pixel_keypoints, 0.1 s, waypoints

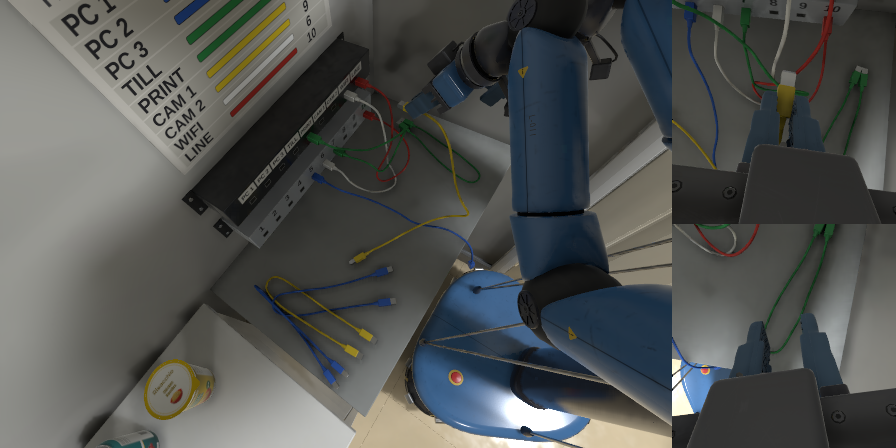R 294 -252 578, -35 26 90, 29 -88 37, 28. L 145 -211 544, -38 8 92, 63 -70 32, 13. Base. Camera 1464, -13 -42 -90

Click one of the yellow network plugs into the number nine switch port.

R716224500652314500654287500 L603257572561304553556313562 B500500500
